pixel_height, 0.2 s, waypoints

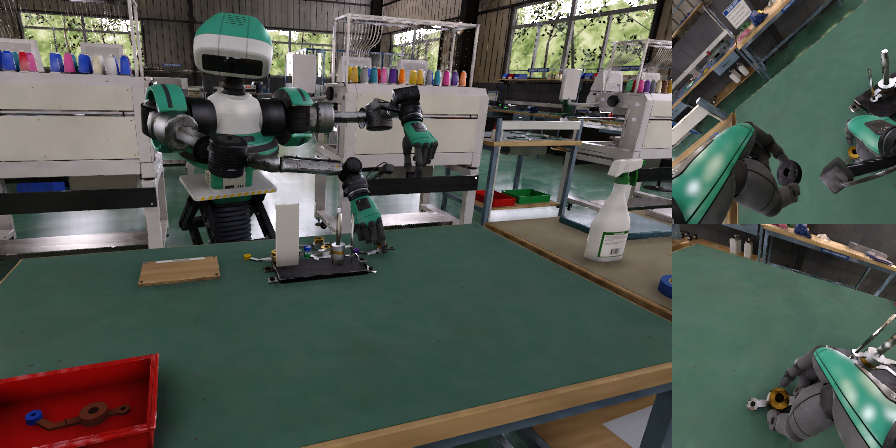R 136 408 1076, 35 94 4, 7 1 -100, 20, tips 15 22 124, 15 71 126, 7 43 74, -10 40 66, -22 39 60. L 216 225 1148, -1 100 1, -33 -1 94, 15, tips 16 -26 124, 16 -68 125, 7 -45 63, -10 -43 56, -22 -42 51. Base. Camera 428, 1 31 95, 100 -3 0

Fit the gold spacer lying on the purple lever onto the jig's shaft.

R381243021500500500493t500505500i500494500m500500499r500500500l500500499 L412171204500501500485t500486497i502514496m500500500r500500500l501501501 B500500500
